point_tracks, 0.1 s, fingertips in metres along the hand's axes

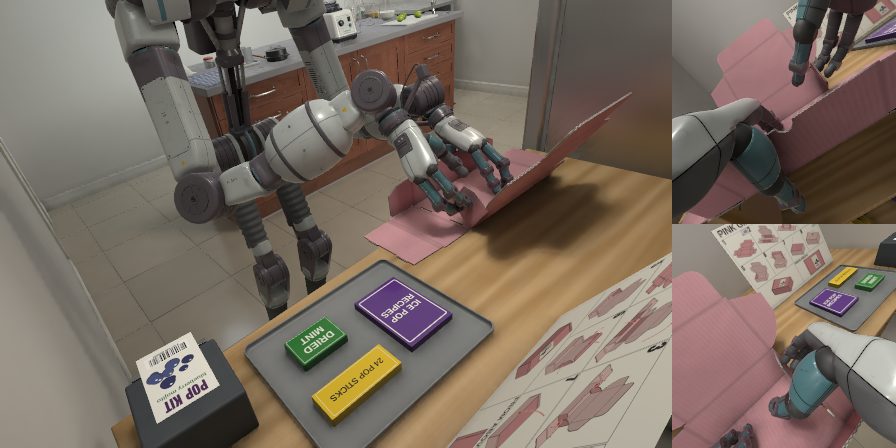R 247 -76 812, 81 47 36, -17 77 -62, 65, tips 22 16 153, 30 102 155, 6 100 154. L 323 -89 962, 31 90 30, -52 -10 85, 119, tips 21 11 152, 30 -129 153, 6 -133 154. Base. Camera 1363, -14 -83 -54
0: (415.2, 152.6, 0.770)
1: (459.4, 170.2, 0.839)
2: (459.9, 200.5, 0.786)
3 thumb: (0.022, 0.016, 0.153)
4 index: (0.030, 0.102, 0.155)
5 middle: (0.006, 0.100, 0.154)
10: (461.3, 135.5, 0.926)
11: (450.0, 184.3, 1.021)
12: (497.7, 185.6, 0.903)
13 thumb: (0.021, 0.011, 0.152)
14 index: (0.030, -0.129, 0.153)
15 middle: (0.006, -0.133, 0.154)
base: (0.000, 0.000, 0.000)

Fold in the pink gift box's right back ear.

0: (423.5, 149.5, 0.780)
1: (467.0, 168.1, 0.847)
2: (466.9, 197.6, 0.796)
4 index: (0.030, 0.099, 0.155)
5 middle: (0.006, 0.100, 0.155)
10: (462.1, 137.9, 0.928)
11: (449.8, 185.8, 1.024)
12: (497.3, 188.6, 0.907)
14 index: (0.030, -0.128, 0.154)
15 middle: (0.006, -0.127, 0.155)
